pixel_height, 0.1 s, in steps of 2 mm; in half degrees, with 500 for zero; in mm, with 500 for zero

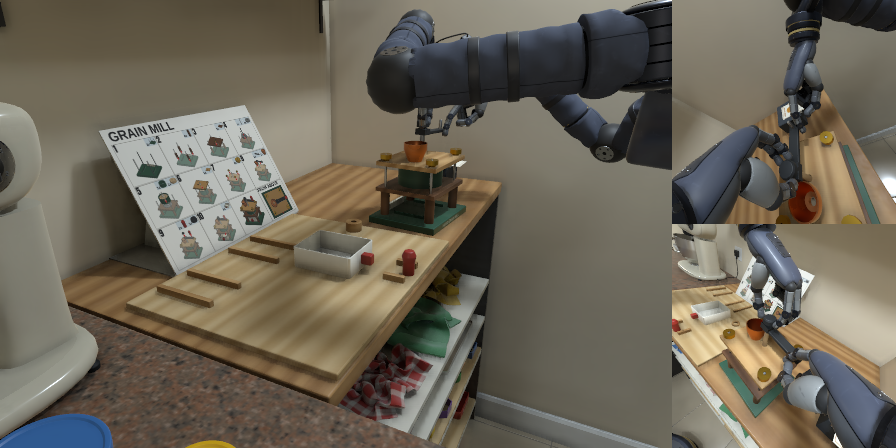R 329 214 1187, -6 94 -34, -99 0 16, 0, tips 32 78 95, 29 110 121, 5 40 64, -10 37 59, -22 37 54. L 200 171 1128, -1 100 0, -26 -1 -97, 26, tips 16 -27 124, 24 -68 125, 5 -69 125, -10 -41 57, -22 -41 52. Camera 1308, 0 35 94, 100 1 0

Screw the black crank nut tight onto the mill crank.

R470133547t501500500i500500500m500500500r500500500l500500500 L423120568501450500499t499501500i499501500m500500500r500500501l501501501
